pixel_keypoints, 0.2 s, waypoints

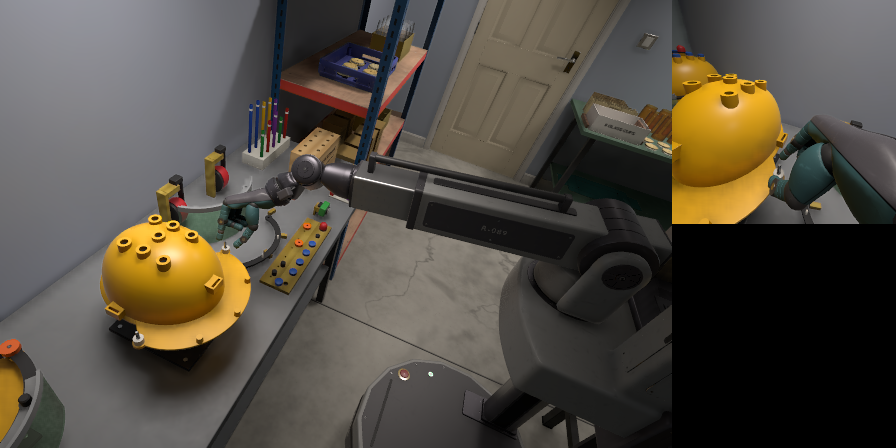R -235 32 814, -38 91 14, -92 -39 6, 10, tips 15 27 122, 15 68 123, 6 36 86, -8 31 78, -18 32 70. Base. Camera 782, 18 -74 -65

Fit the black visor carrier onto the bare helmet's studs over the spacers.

R415436500404517499389508500t500501500i500500500m500500501r500500500l500501501 B500500500
